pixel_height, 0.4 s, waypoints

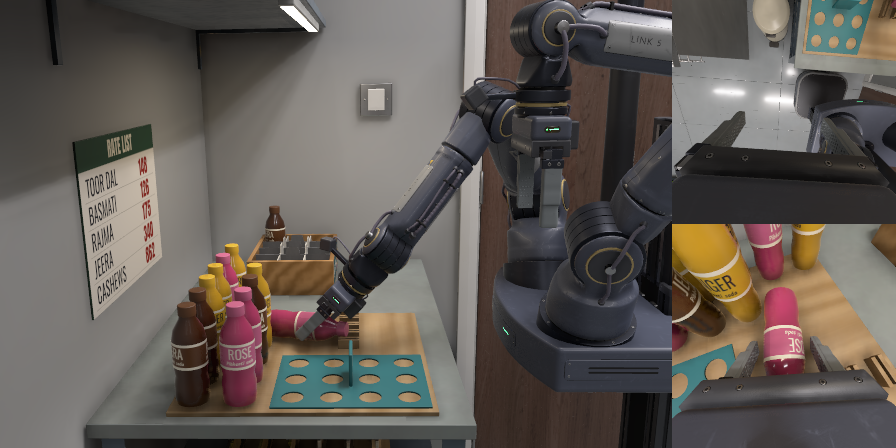R -58 472 1171, -65 73 22, 33 0 95, 74. L 258 174 824, 0 100 0, 5 0 100, 110. Base. Camera 510, 0 23 97, 100 2 0

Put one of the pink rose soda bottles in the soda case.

R310324038500499499488 L535207335500500500500 B500501500
